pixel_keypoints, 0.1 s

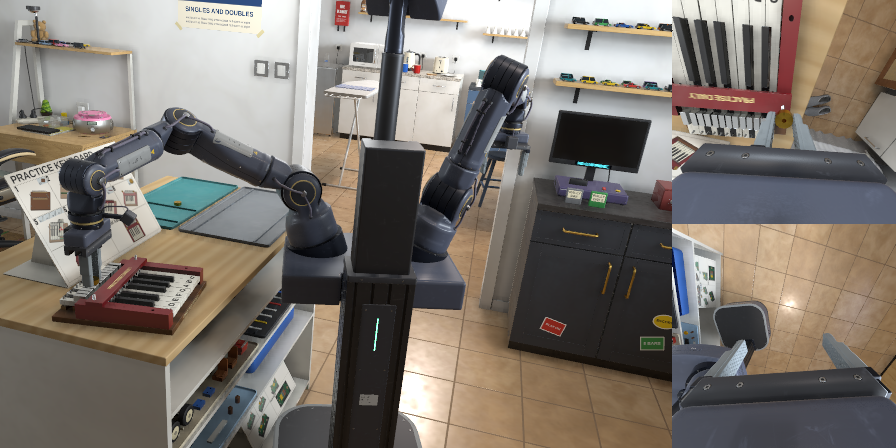R 514 -166 1776, -8 93 35, 100 5 8, 110. L -522 114 1227, -7 93 36, -9 35 -93, 24. Base. Camera 1544, 8 -93 -35

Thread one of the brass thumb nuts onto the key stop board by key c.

R671362500 L252499501255581510259574492 B500500500
